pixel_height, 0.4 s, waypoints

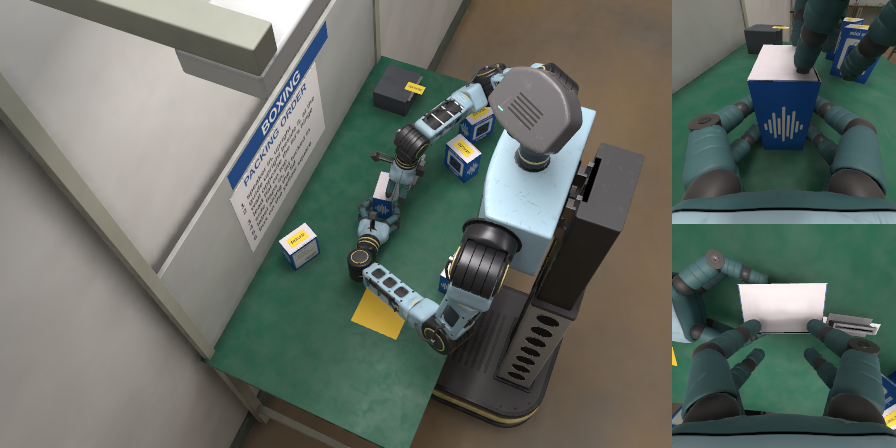R 46 1573 954, -14 99 4, 30 1 95, 46, tips 19 -31 131, 19 31 131, -19 31 131, -19 -31 131. L 3 1636 928, 29 26 92, 96 0 -30, 48, tips 19 32 131, 19 -32 131, -19 -32 131, -19 32 131. Base. Camera 1690, -7 88 47, 100 8 0

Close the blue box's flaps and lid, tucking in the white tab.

R396180142502500505501t500499500i500500501m500500500r500500500 L382206054500500500485t500494500i500511498m500510498r500490498 B500500500
